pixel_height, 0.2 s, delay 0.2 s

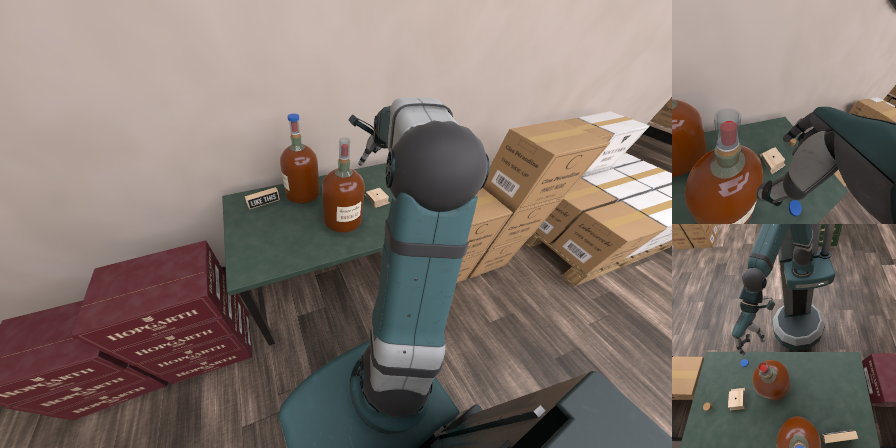R 105 426 726, -34 90 27, 53 -5 84, 49, tips 15 3 124, 15 91 126, 7 43 74. Camera 794, 0 72 69, 100 0 0

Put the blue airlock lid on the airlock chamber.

R382177288509522511501t500500500i500500500m500500500
